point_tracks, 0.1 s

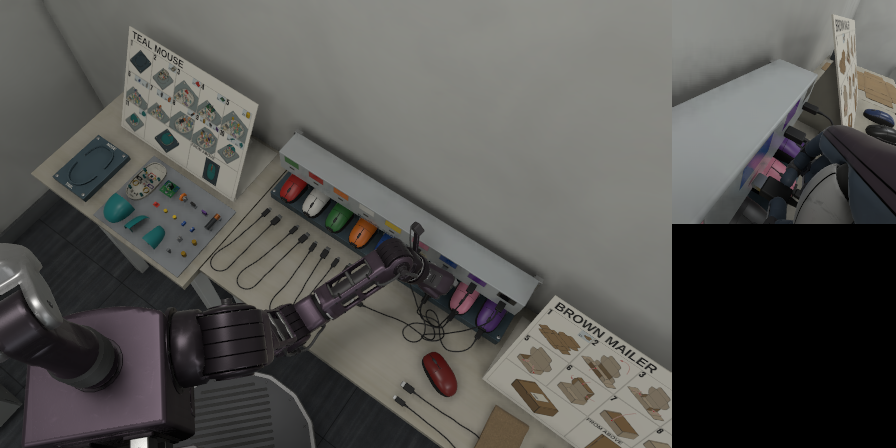R 238 119 1235, 18 8 98, 85 49 -20, 5, tips 15 26 90, 15 50 92, 5 36 54, -8 34 49, -16 30 49. Base. Camera 1293, 2 -43 -90
0: (439.3, 275.8, 1.117)
1: (434.1, 272.3, 1.237)
2: (443.8, 277.8, 1.232)
3: (0.015, 0.026, 0.090)
4: (0.015, 0.050, 0.092)
5: (0.005, 0.036, 0.054)
6: (-0.008, 0.034, 0.049)
7: (-0.016, 0.030, 0.049)
base: (0.000, 0.000, 0.000)

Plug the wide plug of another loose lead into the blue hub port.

0: (440.4, 274.0, 1.119)
1: (435.9, 271.2, 1.238)
2: (443.7, 275.6, 1.234)
3: (0.016, 0.036, 0.086)
4: (0.017, 0.040, 0.085)
7: (-0.015, 0.030, 0.048)
